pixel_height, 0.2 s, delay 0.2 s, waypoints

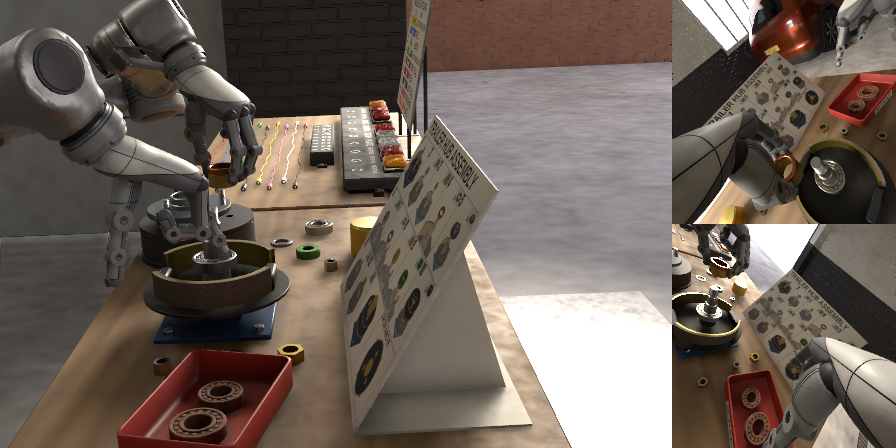R -188 294 828, 0 100 0, 87 0 50, 73, tips 9 -10 133, 17 112 134, 7 47 80, -11 43 72. L -172 277 1145, 0 100 1, -86 -1 50, 33, tips 14 -25 134, 25 -74 136, 7 -74 135, -11 -47 60. Base. Camera 487, -1 30 95, 100 4 0

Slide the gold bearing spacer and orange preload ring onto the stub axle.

R168259193499500500499t500500501i500500500m500500500r500500500 L208188194500500500486t501487497i499507499m500506498r500500500 B500500500
